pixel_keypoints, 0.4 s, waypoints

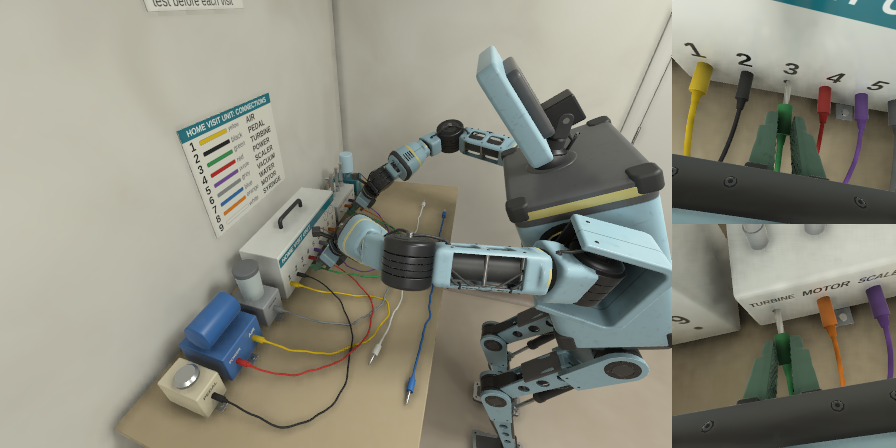R 63 -54 1289, -52 54 66, 37 -56 74, 14. L -60 135 1019, -53 53 67, 41 -53 74, 15. Base. Camera 729, -9 -83 -56

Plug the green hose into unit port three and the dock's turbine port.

R525452508508480512509476503 L492532508475555503473560514 B500500500
